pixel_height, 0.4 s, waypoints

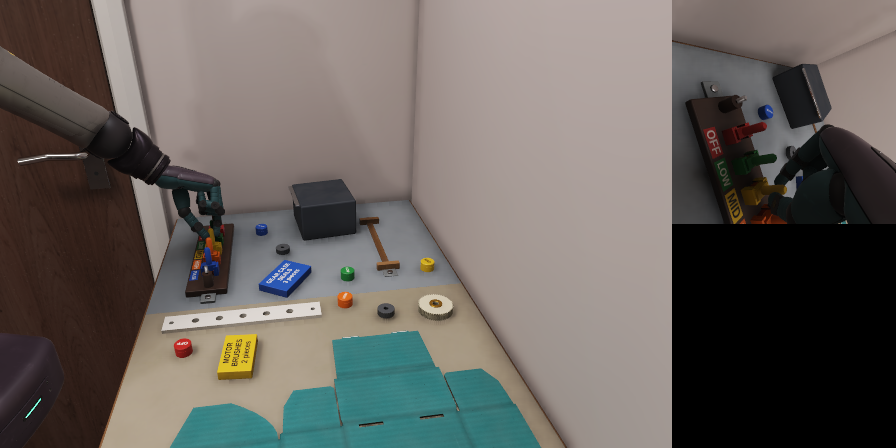R -241 425 825, 27 92 -30, 81 -5 59, 0, tips 15 35 124, 16 56 126, 6 45 63, -11 43 56, -22 42 51. Base. Camera 483, -1 45 89, 100 3 0

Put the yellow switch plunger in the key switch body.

R210230058500500500526t500482500i499521499m500499504r500499504l501499504 B500500500
